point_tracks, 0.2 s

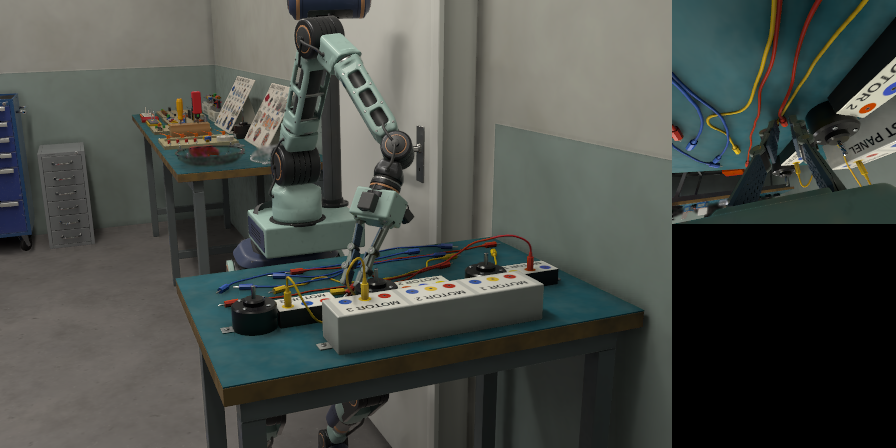R 37 106 1442, -32 92 -22, 80 14 -59, 20. Base. Camera 1333, -2 -96 -26
0: (372.6, 220.6, 1.468)
1: (345.6, 274.2, 1.454)
2: (362.0, 277.9, 1.430)
base: (0.000, 0.000, 0.000)

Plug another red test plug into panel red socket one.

0: (372.5, 220.5, 1.468)
1: (349.6, 275.1, 1.448)
2: (357.9, 276.9, 1.436)
